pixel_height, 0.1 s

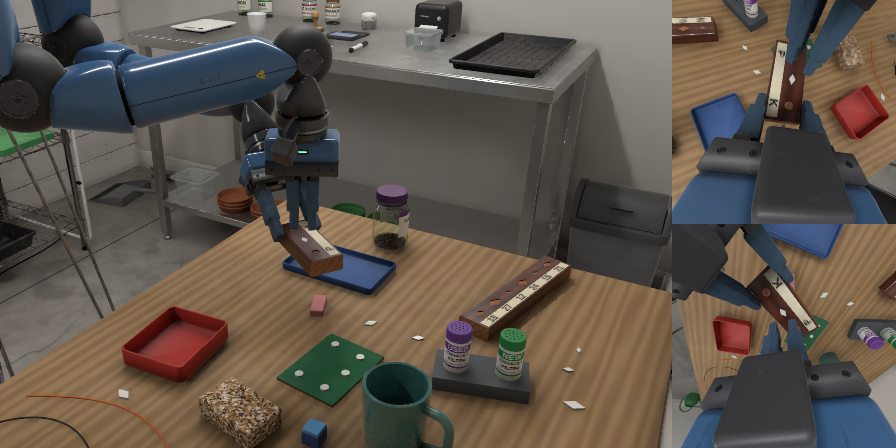R -42 396 816, -1 100 2, 100 1 -2, 14. L -57 438 872, 34 67 -66, -89 0 -45, 49. Base. Camera 561, 0 44 90, 100 -1 0

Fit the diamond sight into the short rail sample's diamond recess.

R294217174 L297226118500492500490 B500500500
